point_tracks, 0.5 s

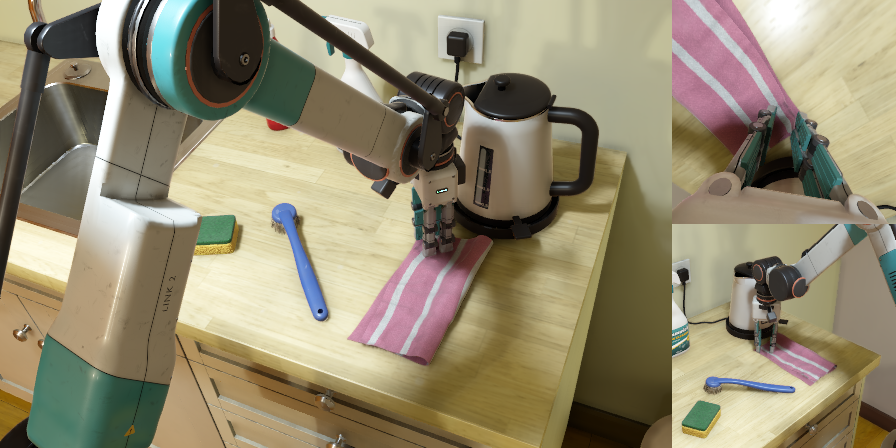R 155 17 1112, 11 72 69, -24 -65 72, 29. Camera 1722, -11 -72 -68
0: (430.9, 176.3, 1.030)
1: (437.4, 244.1, 1.094)
2: (427.0, 223.7, 1.130)

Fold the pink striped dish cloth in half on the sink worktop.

0: (432.8, 181.1, 1.026)
1: (436.8, 244.1, 1.099)
2: (431.1, 232.8, 1.118)
